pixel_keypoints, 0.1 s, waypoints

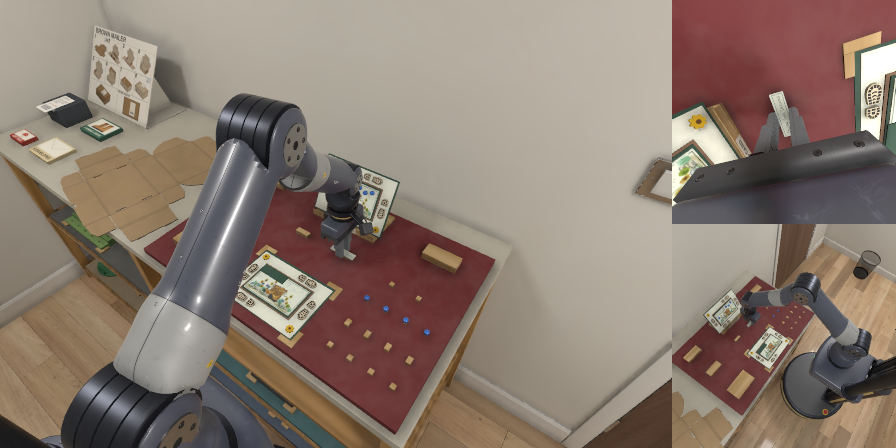R 17 63 980, 1 72 69, -59 56 -58, 17. Base. Camera 764, -1 -72 -69

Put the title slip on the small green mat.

R505480493508528492501539497 B500500500
